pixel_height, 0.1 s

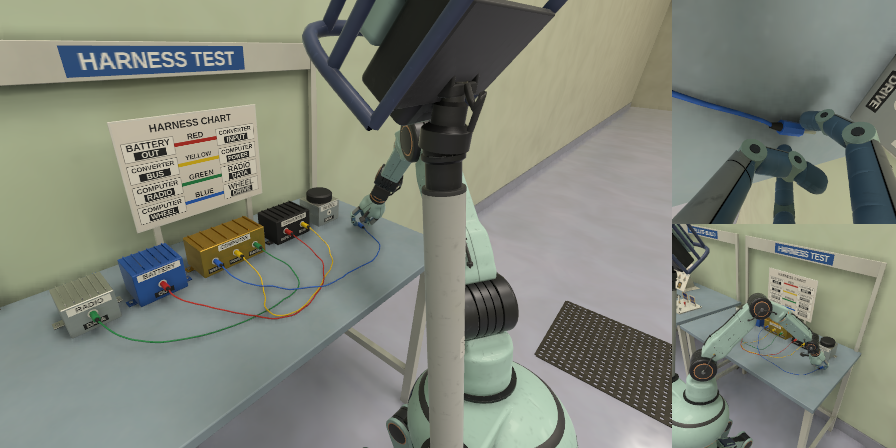R 115 617 1178, -25 88 40, -47 -47 75, 38, tips 0 28 102, 23 13 147, -22 13 147. Base. Camera 638, 1 46 89, 100 -2 0

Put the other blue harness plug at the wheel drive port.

R362225011500500500501i500501500m500500500 B500500500
